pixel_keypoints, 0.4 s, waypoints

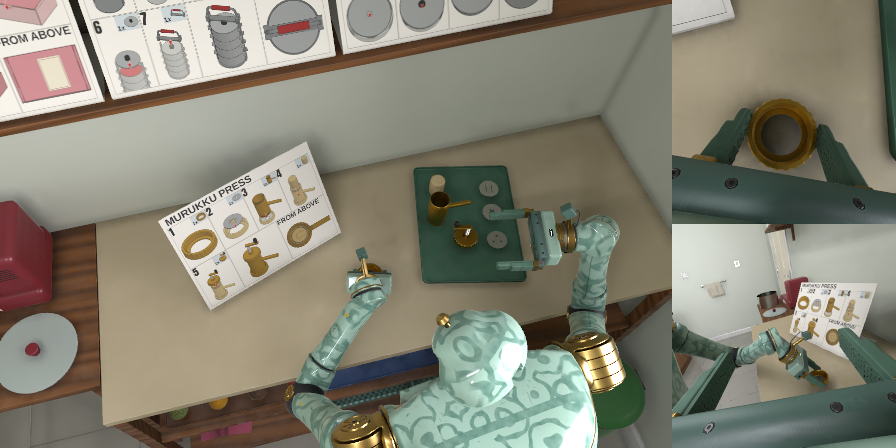R 352 35 1276, -99 5 9, 0 -88 48, 110. L 91 134 1577, 8 -15 98, 100 4 -8, 68. Base. Camera 1467, -3 -50 -86

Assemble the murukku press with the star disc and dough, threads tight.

R717519500 L531591503547575503518573502 B500500500
